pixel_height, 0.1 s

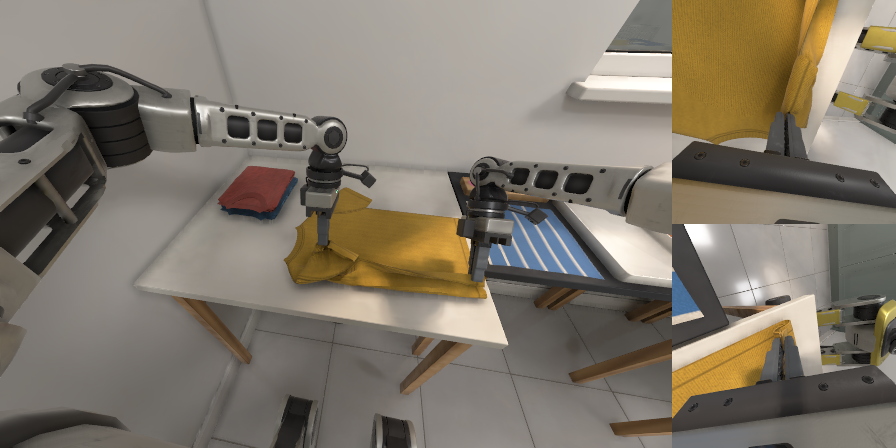R 292 404 258, -10 77 -63, -12 -64 -76, 5. L -27 364 325, -4 95 -31, -15 -31 -94, 3. Base. Camera 439, 0 70 71, 100 0 0

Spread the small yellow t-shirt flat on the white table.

R475274035500500500501 L324234068494500501497 B500500500
